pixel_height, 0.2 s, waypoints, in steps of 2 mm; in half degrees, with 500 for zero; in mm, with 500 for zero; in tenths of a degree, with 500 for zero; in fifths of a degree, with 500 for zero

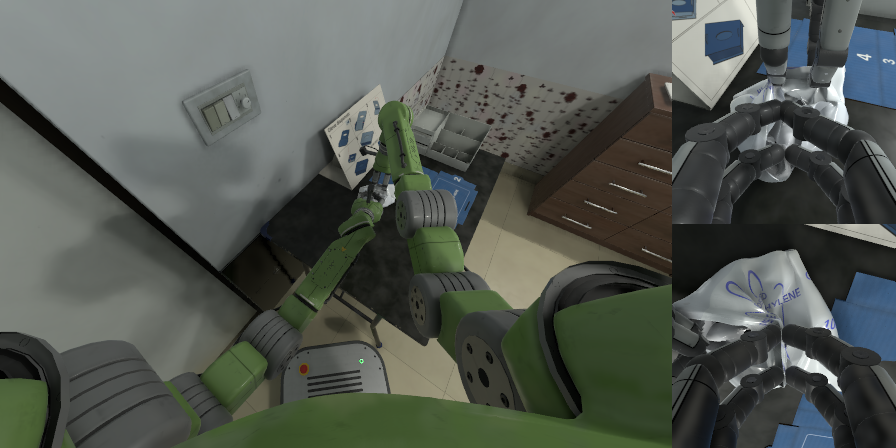R 161 603 576, 0 100 0, 36 0 93, 0, tips 18 -8 149, 18 6 147, -18 7 148, -18 -8 149. L 126 610 510, 29 48 83, 94 0 -33, 0, tips 18 2 147, 18 -7 148, -18 -7 146, -18 9 145. Base. Head -7 56. Camera 1425, 0 83 56, 100 0 0

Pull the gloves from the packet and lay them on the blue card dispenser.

R380183411500500500500t500531482i500464475m500462474r500540472 L371200411498506501500t500474483i500537474m500532479r500469481 E501500
